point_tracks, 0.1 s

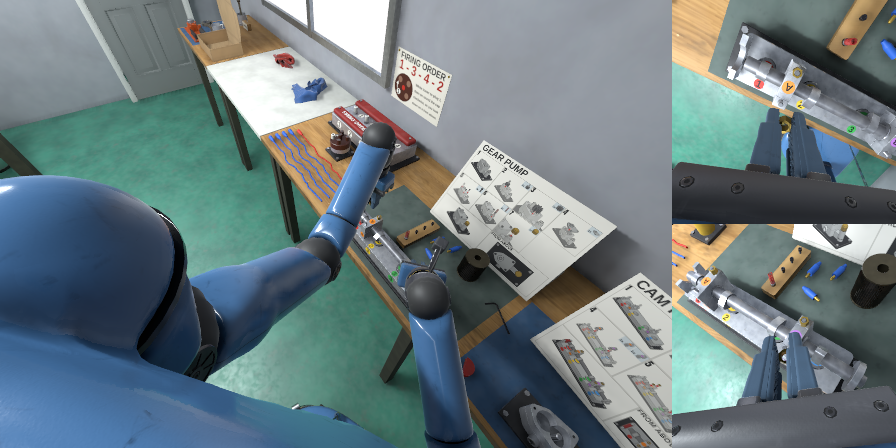R 204 108 746, 19 -11 98, 96 22 -16, 12. L 105 -66 869, 2 58 81, 74 53 -40, 12. Base. Camera 846, 0 -63 -78
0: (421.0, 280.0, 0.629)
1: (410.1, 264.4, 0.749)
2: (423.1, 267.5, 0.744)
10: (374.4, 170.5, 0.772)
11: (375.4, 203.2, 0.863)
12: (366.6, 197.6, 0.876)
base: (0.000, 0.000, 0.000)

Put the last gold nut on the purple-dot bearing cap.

0: (417.5, 275.5, 0.662)
1: (409.7, 261.8, 0.781)
2: (417.4, 263.6, 0.777)
10: (370.9, 181.0, 0.801)
11: (370.0, 211.7, 0.891)
12: (364.7, 208.3, 0.899)
base: (0.000, 0.001, 0.001)
